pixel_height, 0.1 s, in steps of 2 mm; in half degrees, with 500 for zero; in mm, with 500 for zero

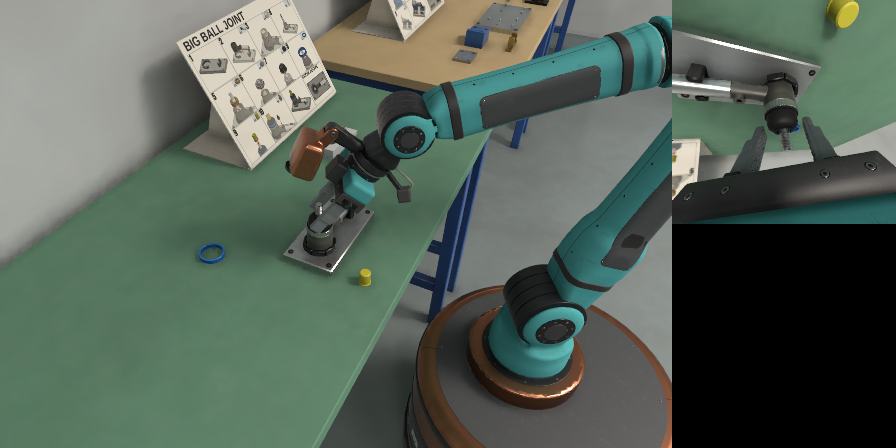R -28 596 719, -62 79 -3, 5 0 -100, 51. Camera 1506, 0 65 76, 100 -1 0

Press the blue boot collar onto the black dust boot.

R299205464500503499503
